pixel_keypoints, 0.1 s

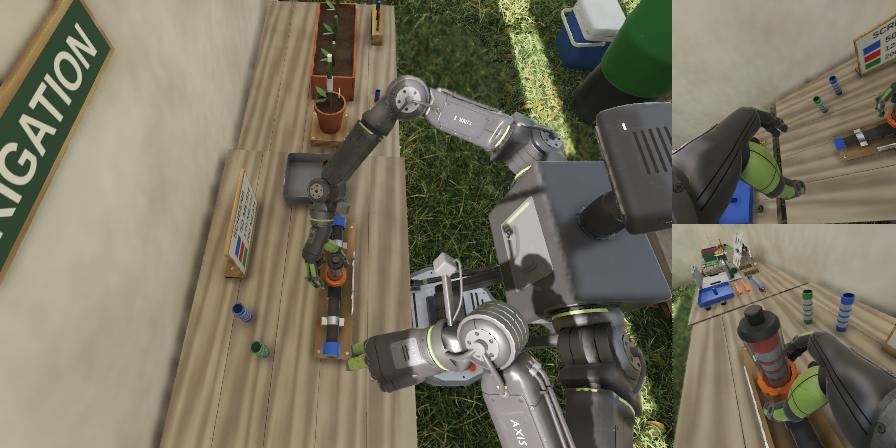R -7 133 918, 48 77 42, -72 62 -31, 70, tips 15 4 124, 24 89 125, 7 90 125, -10 40 66, -22 39 60. L 79 219 584, -1 44 90, 98 -15 9, 75, tips 15 -2 124, 24 -92 126, 6 -92 126, -10 -40 66, -21 -39 59. Base. Camera 983, 1 -44 -90

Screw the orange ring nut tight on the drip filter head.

R467534489504552504489595496t500500500i500501500m500500500r500500500l500500500 L557678500574683500517700500t500500500i500500500r500500500l500500500 B500500500
